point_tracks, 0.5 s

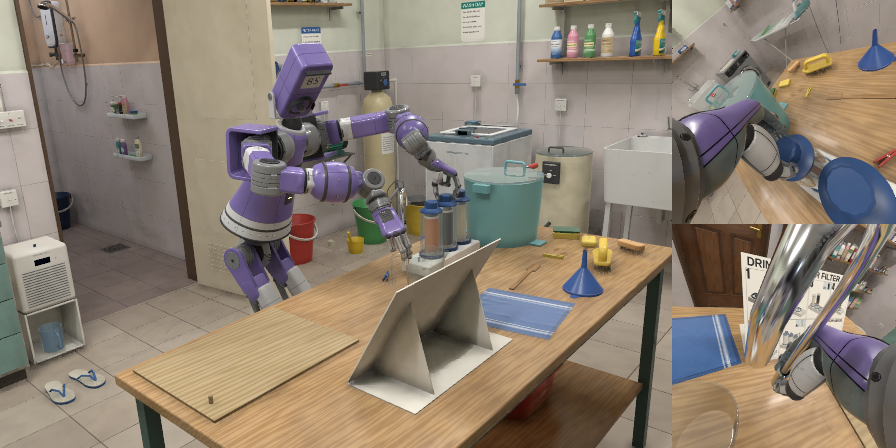R 191 84 1693, 32 89 32, 15 28 -95, 12, tips 15 30 124, 24 57 125, 7 58 126, -10 43 56. L 376 -94 2084, 5 96 28, -97 12 -21, 37, tips 16 -20 124, 23 -72 125, 6 -73 125, -10 -40 61. Base. Camera 742, -5 -96 -28
0: (391.0, 214.5, 1.656)
1: (402.3, 251.2, 1.709)
2: (405.2, 255.0, 1.678)
3: (0.015, 0.030, 0.124)
4: (0.024, 0.057, 0.125)
5: (0.007, 0.058, 0.126)
6: (-0.010, 0.043, 0.056)
10: (444.8, 160.9, 2.050)
11: (437.0, 196.4, 2.078)
12: (452.6, 194.6, 2.090)
13: (0.016, -0.020, 0.124)
14: (0.023, -0.072, 0.125)
15: (0.006, -0.073, 0.125)
16: (-0.010, -0.040, 0.061)
base: (0.000, 0.000, 0.000)

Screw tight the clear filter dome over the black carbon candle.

0: (391.0, 214.4, 1.656)
1: (402.9, 251.8, 1.703)
2: (404.7, 254.2, 1.684)
3: (0.017, 0.047, 0.119)
4: (0.022, 0.047, 0.121)
5: (0.006, 0.051, 0.123)
10: (444.8, 161.0, 2.051)
11: (439.7, 194.8, 2.099)
12: (449.9, 196.4, 2.070)
13: (0.016, -0.037, 0.120)
14: (0.023, -0.064, 0.124)
15: (0.006, -0.065, 0.123)
16: (-0.010, -0.042, 0.057)
